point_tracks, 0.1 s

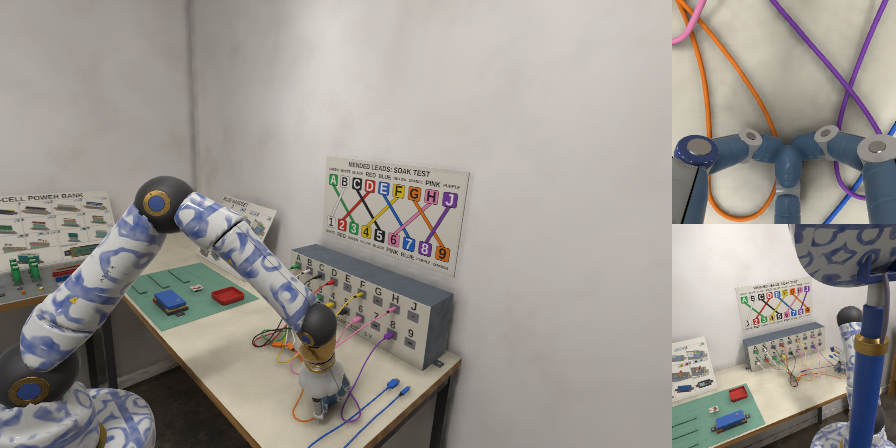R -25 386 753, 4 83 55, 74 34 -57, 2, tips 0 -8 135, 11 8 136, 5 1 126. Base. Camera 561, 6 -97 -24
0: (319.8, 368.8, 0.687)
1: (319.6, 399.5, 0.759)
2: (326.9, 405.9, 0.747)
3: (0.000, -0.008, 0.135)
4: (0.011, 0.008, 0.136)
5: (0.005, 0.001, 0.126)
base: (0.000, 0.000, 0.000)

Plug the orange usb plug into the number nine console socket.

0: (318.0, 374.6, 0.672)
1: (318.2, 405.6, 0.743)
2: (325.0, 411.8, 0.732)
3: (0.000, 0.003, 0.127)
4: (-0.002, -0.001, 0.125)
5: (0.006, -0.004, 0.126)
